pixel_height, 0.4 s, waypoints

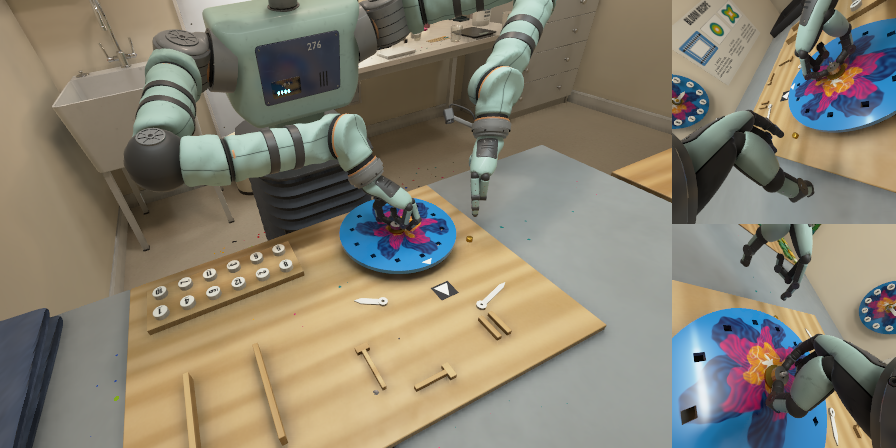R 69 437 523, -1 100 1, 84 1 -55, 9, tips 14 24 91, 16 53 91, 5 38 53. L 225 411 562, 0 100 0, 28 0 96, 48, tips 13 2 103, 12 -80 105, 5 -37 62. Base. Camera 480, -7 62 78, 99 10 0

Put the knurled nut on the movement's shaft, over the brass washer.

R395227043498594500491t500505498i501492496m500500500 L474198068500500500499t500500500i500500500m500500500 B500500500
